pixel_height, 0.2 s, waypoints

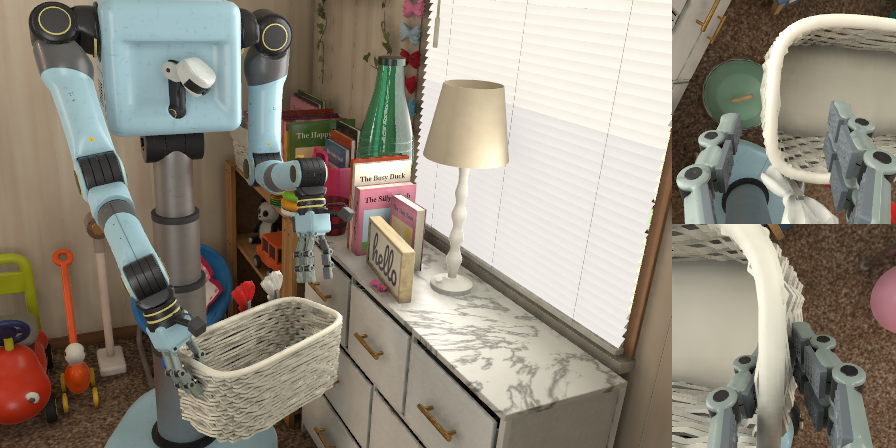R -228 729 1045, 39 92 -8, -57 17 -80, 11. L -16 627 1315, 12 92 -37, -62 -23 -75, 62. Camera 757, 1 36 93, 100 -4 0

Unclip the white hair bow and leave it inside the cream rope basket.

R197384029502500499489 L312270141502485509500
